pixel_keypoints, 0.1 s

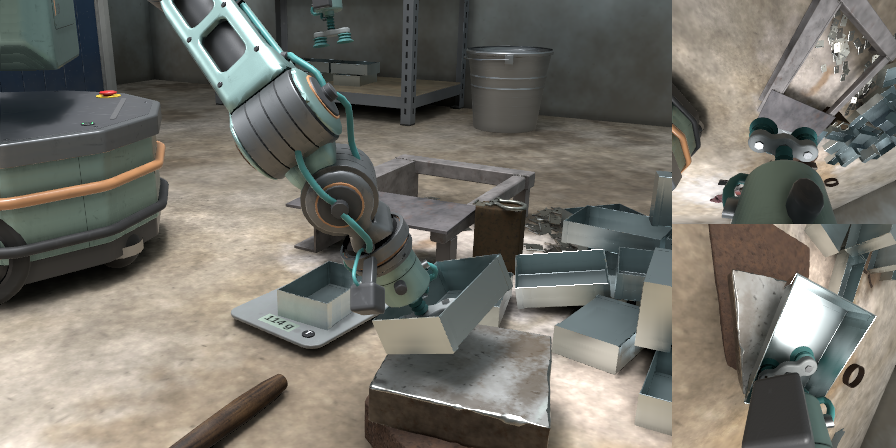R 104 112 717, 53 76 38, 85 -51 -17, 0. L -6 -338 1312, 12 99 10, 95 -8 -32, 40. Camera 458, -1 -95 -32

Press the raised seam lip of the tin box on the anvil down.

R553533494589673503607663502 L488139500
